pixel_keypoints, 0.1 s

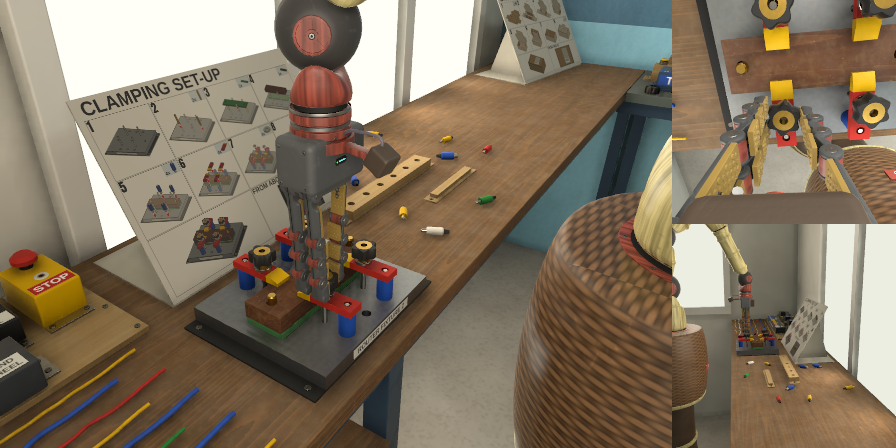R -14 58 640, 1 87 48, 62 -39 69, 31. Base. Camera 460, -1 -87 -49

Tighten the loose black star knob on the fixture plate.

R484435500470577517502566483 B500500500
